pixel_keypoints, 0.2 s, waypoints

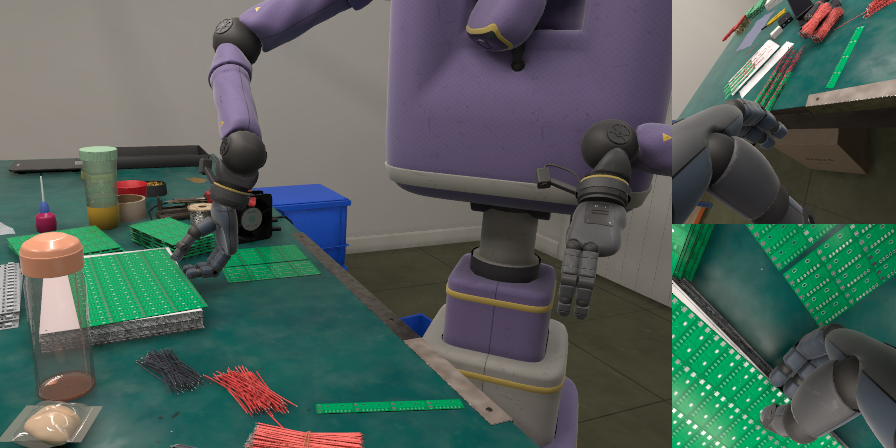R -245 62 948, -74 61 -26, 44 74 51, 19, tips 17 23 106, 26 57 107, 7 57 107. L 307 86 745, -3 96 28, 39 -25 88, 83, tips 17 11 104, 26 -92 107, 7 -92 107. Camera 1135, 3 -96 -28

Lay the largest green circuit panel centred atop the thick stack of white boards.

R415484504346527495369573512t500482500i500519500m500516500 L750463500737579500734620500
